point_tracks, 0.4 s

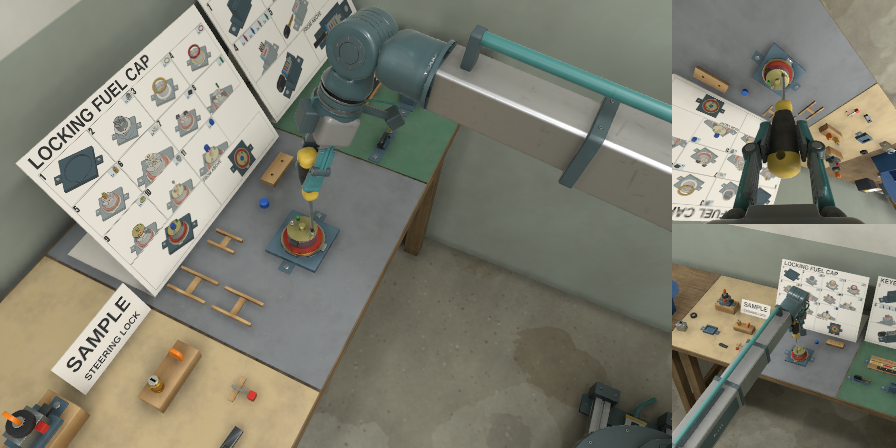R -40 -78 822, -32 61 72, 27 79 -55, 32. Base. Camera 828, 1 -58 -81
0: (333.6, 110.2, 0.736)
1: (304.3, 158.5, 0.837)
2: (312.6, 183.9, 0.808)
base: (0.000, 0.000, 0.000)

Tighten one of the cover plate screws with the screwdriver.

0: (324.4, 130.8, 0.716)
1: (317.9, 164.5, 0.833)
2: (298.2, 178.2, 0.817)
